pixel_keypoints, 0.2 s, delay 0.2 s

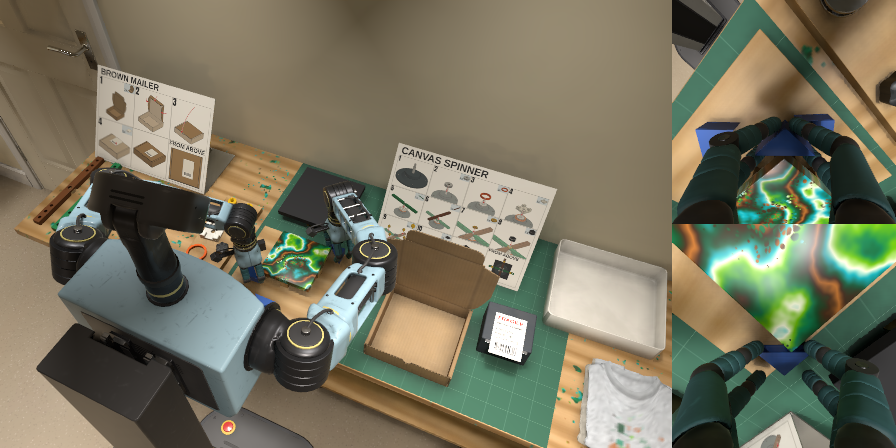R 8 70 1529, 0 63 78, -37 -72 58, 41, tips 19 -28 131, 19 29 131, -19 28 131, -19 -29 131. L -229 132 1471, -1 63 78, -35 -73 58, 7, tips 18 12 130, 19 -10 130, -19 -28 131, -19 28 131. Base. Camera 1270, 0 -63 -78

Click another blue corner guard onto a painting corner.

R502500508507554506498527509t500500500i500500500m500500500r500500500 L410532501414565503416579499t500502501i500501500m500499500r500501500 B500500500
